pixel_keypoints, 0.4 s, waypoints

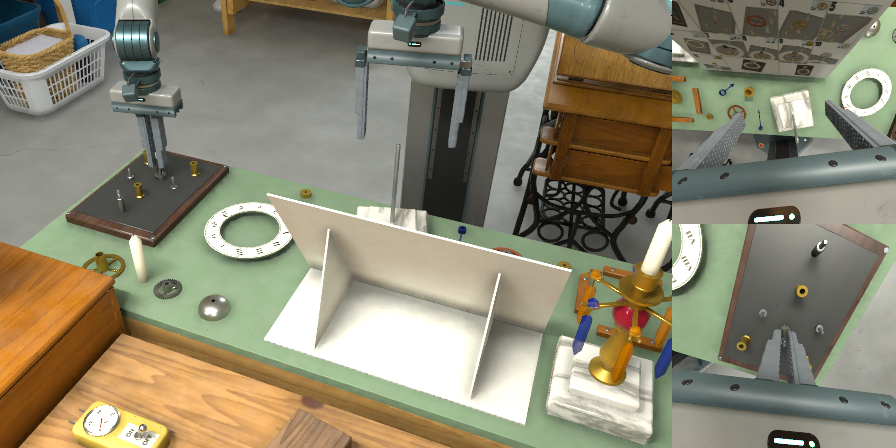R -375 -134 1342, -2 79 61, -99 -12 12, 11. L 109 -139 980, -1 79 61, -99 -11 12, 128. Base. Camera 788, 1 -79 -61

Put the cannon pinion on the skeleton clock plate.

R313329501327406502317405501 L576253500522357500618370500 B500500500
